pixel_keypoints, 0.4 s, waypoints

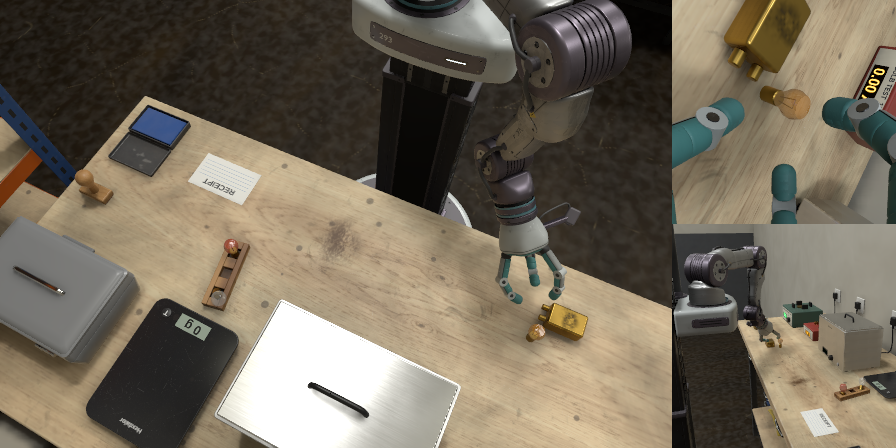R 319 105 832, 31 91 28, -32 38 -87, 47, tips 0 -31 123, 26 15 123, -26 15 123. Camera 875, -3 -46 -89

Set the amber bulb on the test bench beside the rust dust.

R682544507697630500696658511t500503500i496498499m505498499
